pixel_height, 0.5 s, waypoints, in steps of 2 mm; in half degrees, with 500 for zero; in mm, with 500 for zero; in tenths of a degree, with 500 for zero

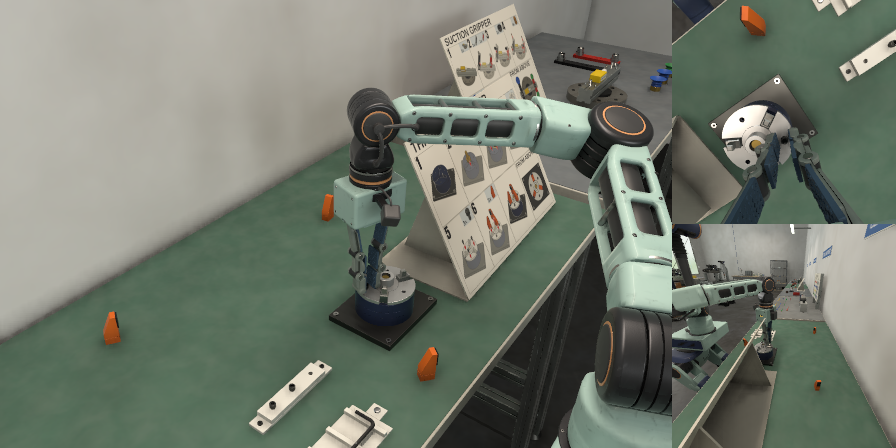R 51 638 832, 0 100 -1, -83 -1 -55, 16. Base. Camera 1573, 0 54 84, 100 0 0

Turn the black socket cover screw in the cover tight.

R366277467500500500484 B500500500
